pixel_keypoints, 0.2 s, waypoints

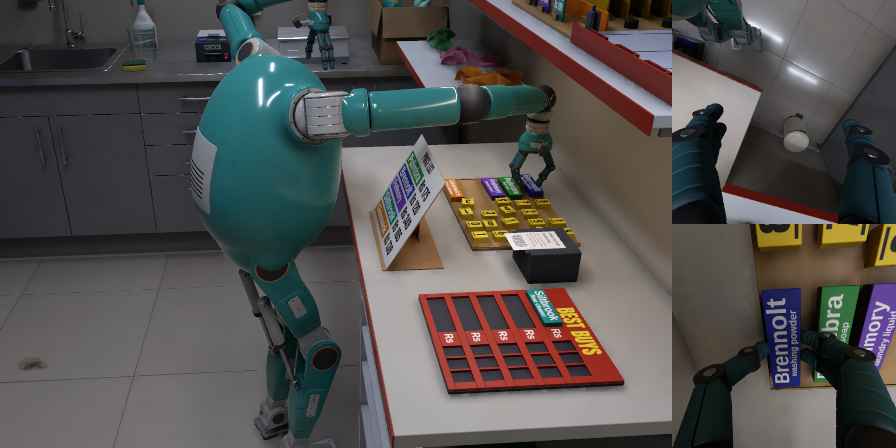R 533 -117 1939, 1 89 46, -100 4 -6, 32, tips 0 -24 145, 12 24 146, -12 25 146. L -55 -510 2194, -1 89 45, -44 -41 80, 126, tips 0 75 145, 12 -74 147, -12 -74 147. Base. Camera 822, -1 -89 -46

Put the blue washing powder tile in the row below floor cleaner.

R698367437700432439686432440t500509497i500493498m500493498 L481195500472246500492262500 B500500500
